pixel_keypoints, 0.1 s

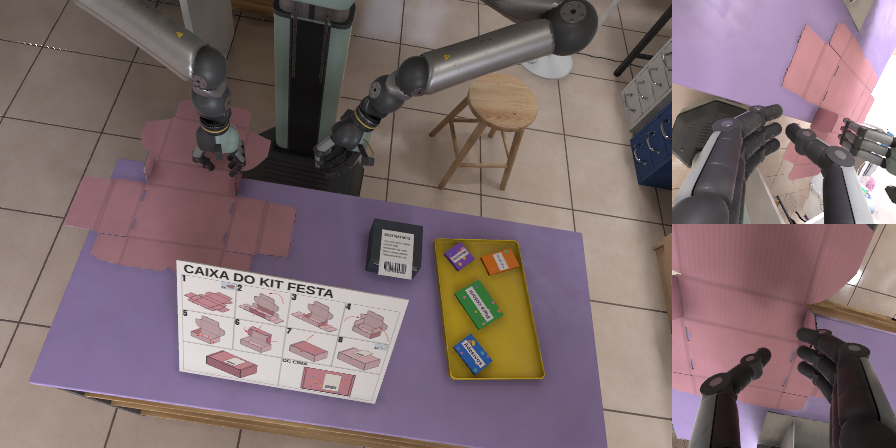R -272 -141 1135, -13 45 88, 97 -11 20, 29, tips 0 -24 145, 23 23 147, 0 23 147, -23 23 147. L -27 -141 1129, -57 54 62, -77 -8 -64, 3, tips 0 11 144, 23 -11 146, 0 -10 146, -23 -11 146. Base. Camera 1899, 10 -44 -89

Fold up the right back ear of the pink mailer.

R399362515392406517411410511t500503500i500497500m500497500r500497500 L519358502486408502491410498t500497498i500502499m500503499r500502499 B500500500
